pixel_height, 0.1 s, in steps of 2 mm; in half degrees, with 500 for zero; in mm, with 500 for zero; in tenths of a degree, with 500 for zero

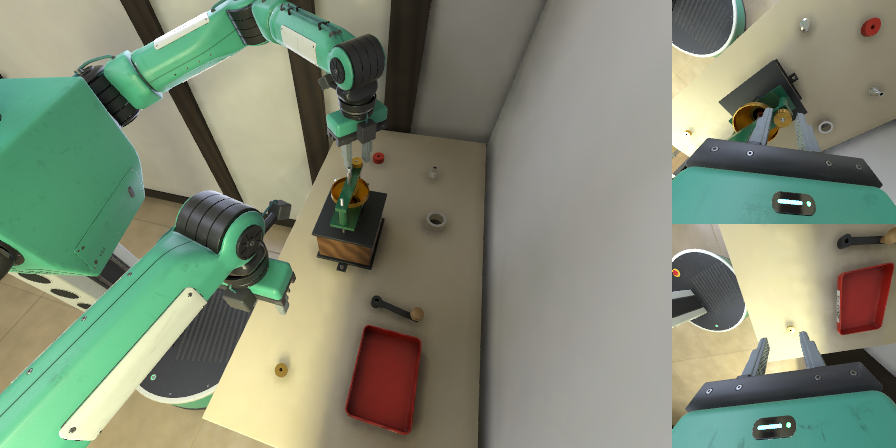R -144 472 199, 0 100 0, 95 0 -30, 45. L 17 452 515, -1 100 0, 88 1 48, 34. Base. Camera 1474, -5 80 60, 100 6 0

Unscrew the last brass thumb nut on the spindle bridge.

R267301501500500500500 L356159511499560500500 B500500500
